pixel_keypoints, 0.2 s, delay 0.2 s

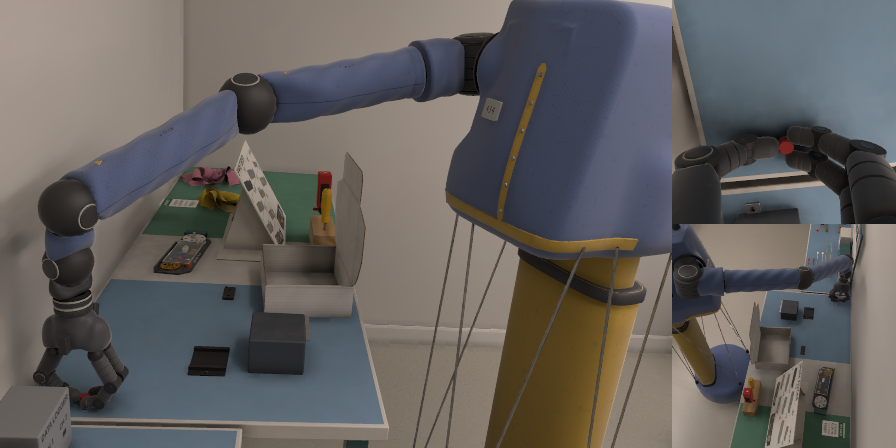R -440 310 1055, -4 95 32, 100 5 -4, 7, tips 0 -17 157, 15 12 160, -15 13 160. Camera 666, 8 -94 -32

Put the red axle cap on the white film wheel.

R242668499243759499255759499t500502501i500498500m500499500
